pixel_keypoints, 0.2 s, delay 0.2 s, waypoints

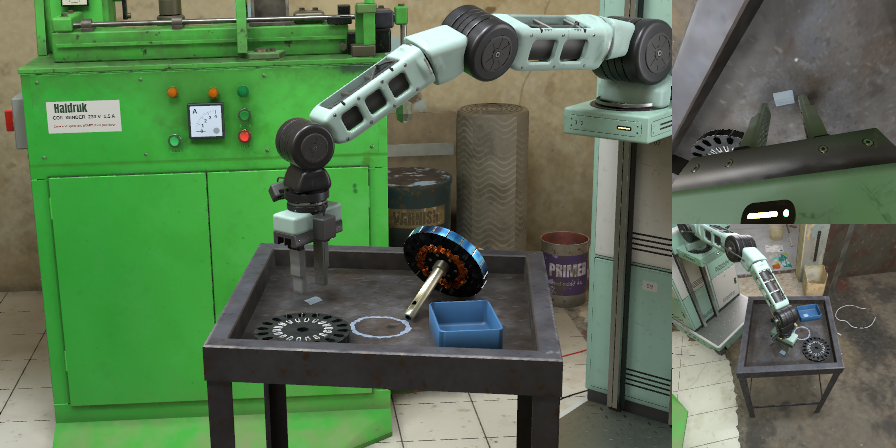R -40 91 1779, 3 96 28, 66 -23 72, 39. Camera 610, -2 -96 -27

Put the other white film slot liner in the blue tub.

R472497504461611504487597504
